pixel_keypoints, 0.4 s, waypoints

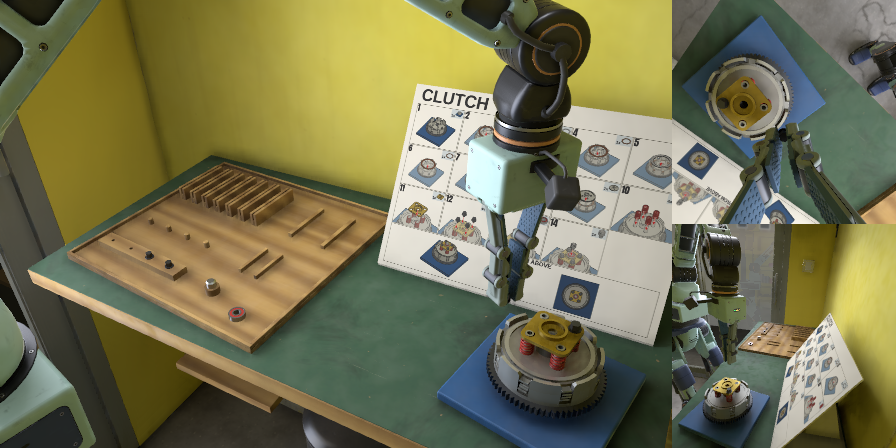R 195 69 688, 5 84 54, -90 27 -33, 9. Base. Camera 610, -6 -84 -54

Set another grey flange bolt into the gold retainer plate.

R710488493703615493689624496 B500500500
